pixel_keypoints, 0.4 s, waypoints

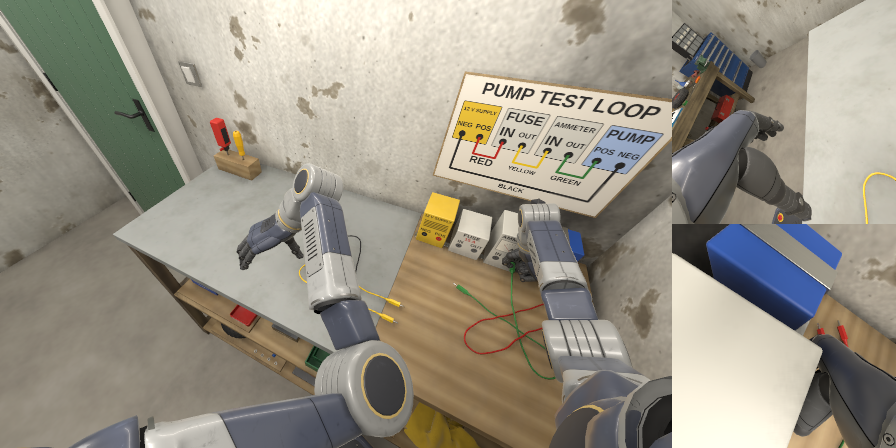R 514 134 784, -24 47 85, 84 54 -6, 0, tips 15 36 106, 18 58 108, 7 45 63, -10 43 55, -22 42 50. L -144 73 615, 1 69 72, 100 -3 2, 96, tips 15 12 123, 21 -106 124, 4 -106 125, -13 -107 122, -28 -104 102. Base. Camera 687, 0 -70 -72

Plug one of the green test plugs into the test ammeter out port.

R709544502667562502676570502t500494500i499506500m500500500r500500500l500500500 L427491502 B500500500
